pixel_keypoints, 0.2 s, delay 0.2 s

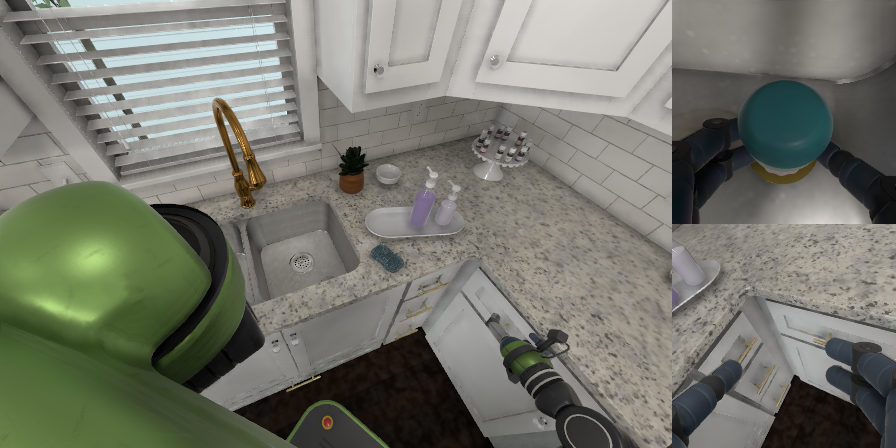R 406 243 595, 40 -13 91, 79 54 -28, 63, tips 0 -41 146, 12 39 147, -12 39 147. L -577 144 1044, -28 0 96, -93 26 -27, 37, tips 0 27 144, 12 -28 146, -12 -26 146. Base. Head 36 49. Camera 1673, 0 -66 -75

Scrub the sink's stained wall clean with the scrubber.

R689704501660640499692673502t500500500i500500500m500500500 L372547524379542531388536519t500468486i500527491m500525491 B500500499
